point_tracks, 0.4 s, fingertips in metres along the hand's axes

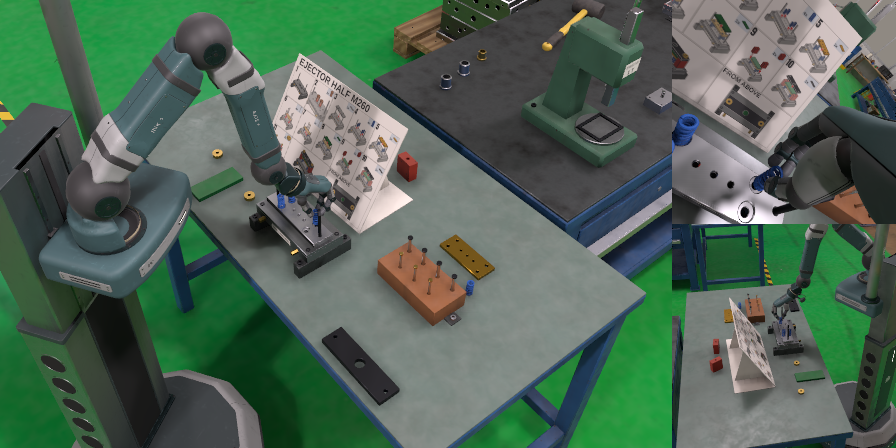R -49 -32 1799, 2 68 74, 86 -38 33, 10, tips 15 35 124, 24 59 126, 6 59 125. Base. Camera 1411, -1 -69 -72
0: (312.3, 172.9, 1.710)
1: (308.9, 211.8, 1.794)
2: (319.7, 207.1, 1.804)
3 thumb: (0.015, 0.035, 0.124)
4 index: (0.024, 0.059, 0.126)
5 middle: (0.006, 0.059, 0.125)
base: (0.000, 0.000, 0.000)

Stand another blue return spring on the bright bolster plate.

0: (311.6, 175.9, 1.714)
1: (309.1, 213.8, 1.800)
2: (319.2, 209.5, 1.808)
